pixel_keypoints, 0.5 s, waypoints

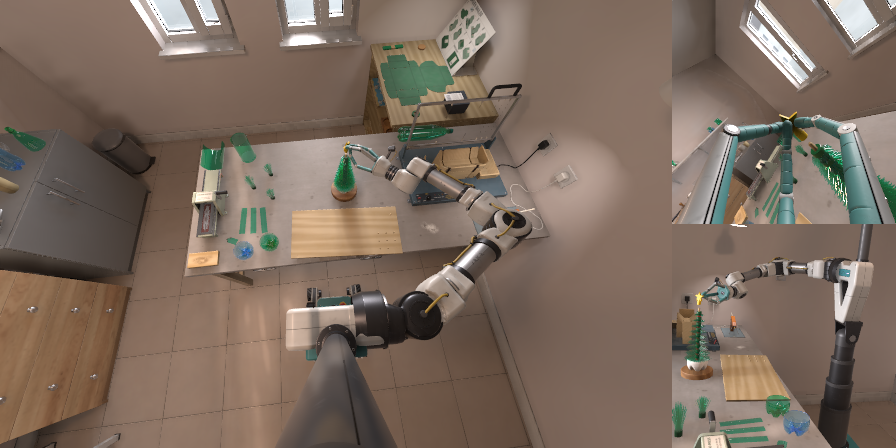R 51 -323 964, -79 -55 26, 18 18 97, 11, tips 0 -3 198, 17 14 200, 10 -1 191. Base. Camera 1155, 0 -37 -93

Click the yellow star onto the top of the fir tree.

R534409511510387517511389504t500509497i485487494m490500504 B500499500
